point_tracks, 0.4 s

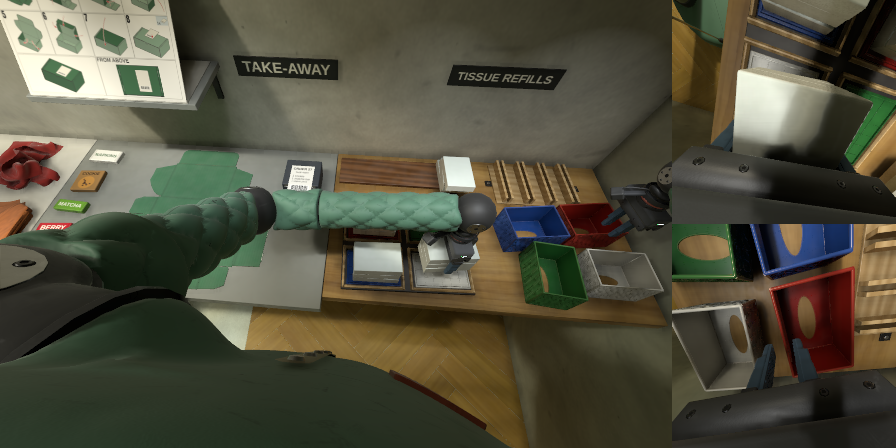R 754 9 818, 1 53 85, -4 -85 53, 26. L 302 86 828, 1 53 85, -3 -85 53, 81. Base. Camera 825, -1 -53 -85
0: (649.6, 200.4, 0.716)
1: (615.1, 233.6, 0.806)
2: (606.3, 219.3, 0.830)
10: (458.9, 232.3, 0.726)
11: (440.1, 238.1, 0.855)
12: (448.2, 271.2, 0.801)
base: (0.000, 0.000, 0.000)

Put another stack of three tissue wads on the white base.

0: (649.5, 200.4, 0.716)
1: (615.0, 233.6, 0.806)
2: (606.2, 219.3, 0.830)
10: (460.1, 240.6, 0.723)
11: (442.1, 245.7, 0.851)
12: (448.1, 279.0, 0.797)
